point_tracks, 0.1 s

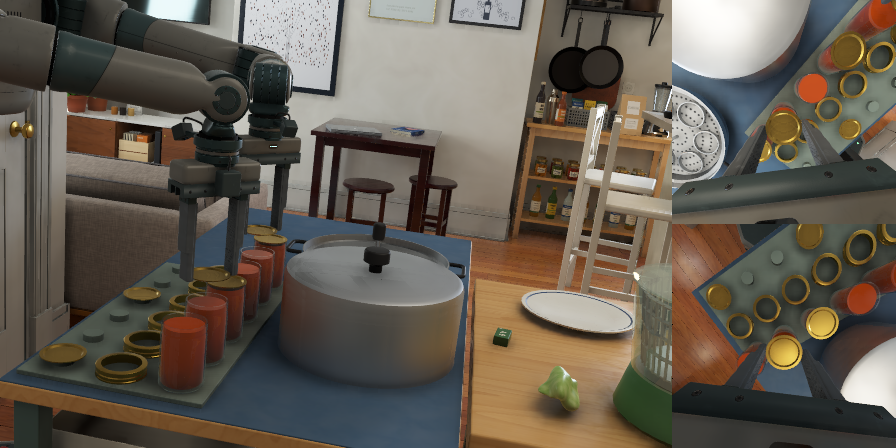R -191 68 1166, -11 96 25, 77 -8 63, 65. L -142 2 1431, -10 96 25, -77 9 -63, 65. Base. Camera 535, 10 -96 -25
0: (213.6, 190.5, 1.136)
1: (183.0, 271.4, 1.139)
2: (232.4, 264.7, 1.193)
10: (263.3, 160.2, 1.401)
11: (238.6, 226.0, 1.404)
12: (277.1, 222.0, 1.458)
base: (0.000, 0.000, 0.000)

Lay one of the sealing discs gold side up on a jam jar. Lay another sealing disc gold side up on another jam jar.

0: (212.7, 210.4, 1.144)
1: (183.4, 290.7, 1.148)
2: (230.8, 283.3, 1.200)
10: (262.6, 177.2, 1.410)
11: (238.9, 242.6, 1.414)
12: (275.7, 238.2, 1.466)
